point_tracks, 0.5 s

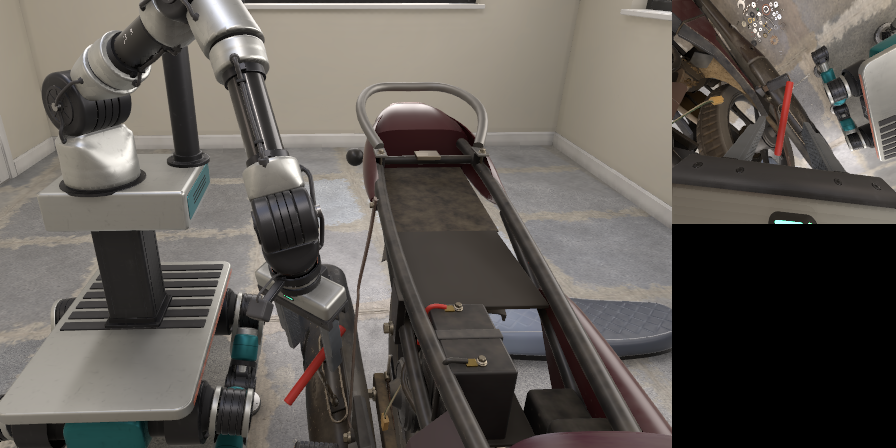R -34 198 819, 10 74 66, -80 -33 50, 68. Camera 1145, 0 -90 -43
0: (302.2, 299.4, 0.740)
1: (335.5, 361.6, 0.797)
2: (292.2, 336.2, 0.841)

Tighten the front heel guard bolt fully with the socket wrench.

0: (303.9, 312.4, 0.751)
1: (336.4, 372.5, 0.810)
2: (293.6, 346.6, 0.853)
